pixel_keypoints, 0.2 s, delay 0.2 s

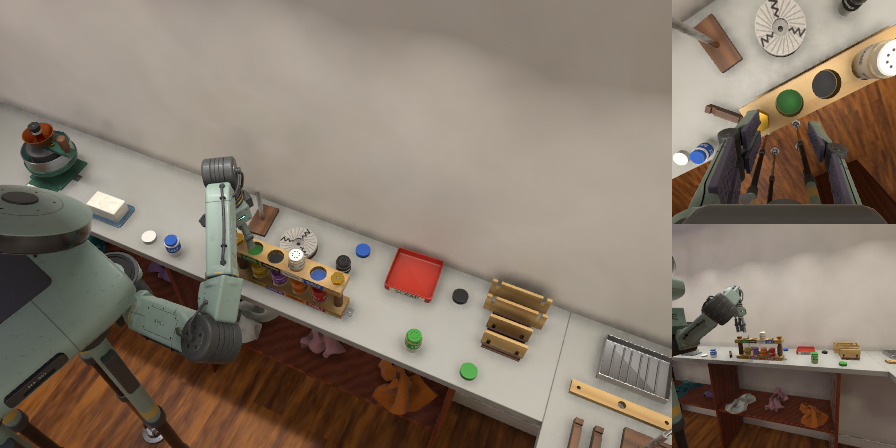R -236 28 1489, 8 57 82, 60 63 -50, 56. Base. Camera 1405, -1 -60 -80

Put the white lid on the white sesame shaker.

R366465532367492530385522529 B500500500
